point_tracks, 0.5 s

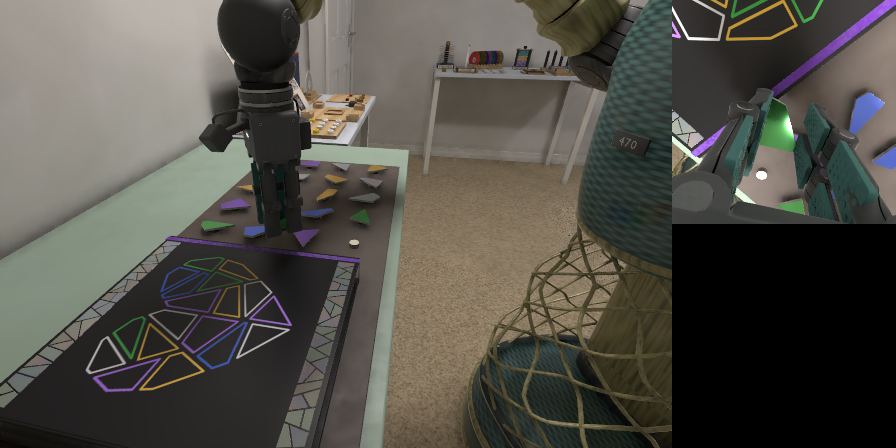R -81 -12 504, 1 87 50, -40 -45 80, 32. Camera 1110, 0 -87 -50
0: (269.1, 129.2, 0.444)
1: (283.0, 222.4, 0.483)
2: (273.1, 206.7, 0.524)

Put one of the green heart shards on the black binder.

0: (182.0, 141.2, 0.411)
1: (190.1, 240.4, 0.449)
2: (211.8, 222.4, 0.490)
